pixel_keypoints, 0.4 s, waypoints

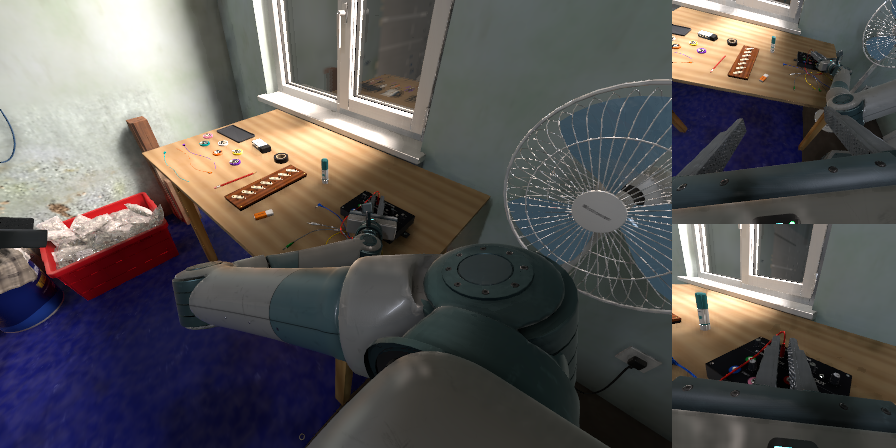R 130 -74 850, 23 -55 80, 97 17 -17, 14. L -471 11 418, 59 4 81, 80 13 -59, 128. Camera 585, 0 -74 -67

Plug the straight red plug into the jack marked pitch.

R533476408528459442550464432 L095506500201521500188500500
